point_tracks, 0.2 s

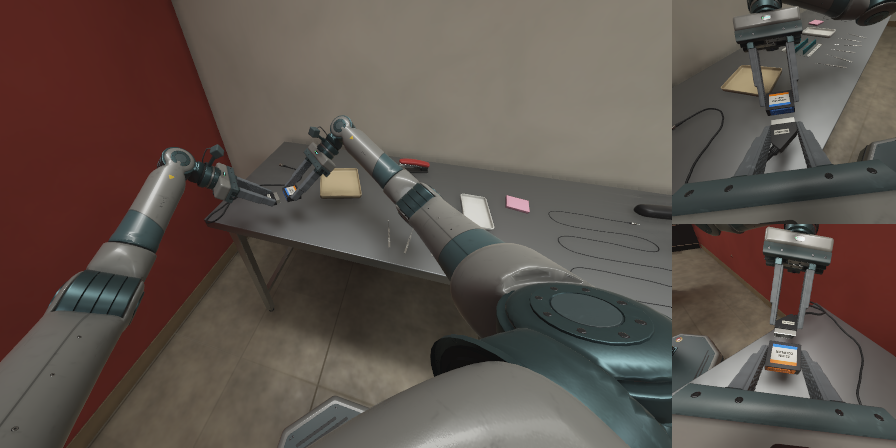R -150 -114 768, -68 69 25, -42 -64 64, 60. L -223 -88 742, 70 23 68, 42 64 -65, 46. Camera 1431, 0 -71 -70
0: (314.1, 163.2, 0.738)
1: (294.8, 196.4, 0.742)
2: (287.9, 183.7, 0.793)
10: (231.1, 183.6, 0.660)
11: (270.0, 202.1, 0.720)
12: (265.6, 190.9, 0.763)

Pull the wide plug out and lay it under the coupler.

0: (314.0, 163.2, 0.738)
1: (294.3, 195.5, 0.745)
2: (288.2, 184.5, 0.790)
10: (235.8, 190.8, 0.683)
11: (272.9, 207.3, 0.746)
12: (269.1, 197.7, 0.782)
